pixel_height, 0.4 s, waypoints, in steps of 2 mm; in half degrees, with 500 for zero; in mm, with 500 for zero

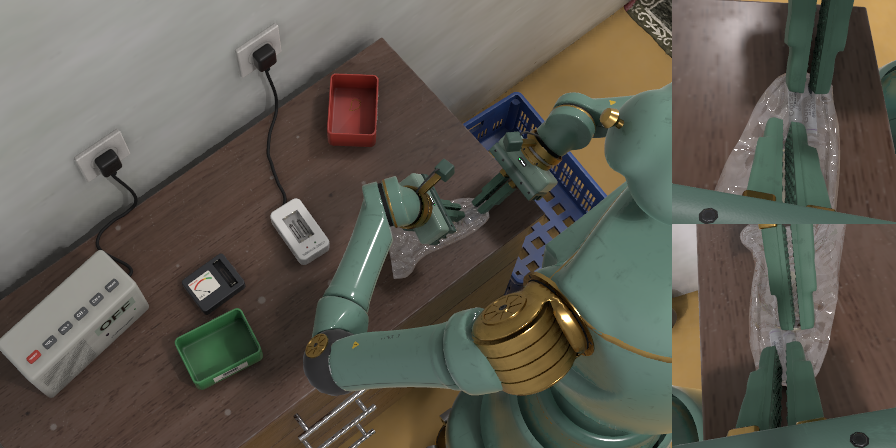R 208 1716 727, -66 61 -43, -54 0 84, 6. L 161 1726 715, 59 77 25, 40 0 -92, 4. Camera 2502, -2 93 37, 100 2 0

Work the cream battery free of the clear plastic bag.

R482203392500500499502 L453213386499500501503
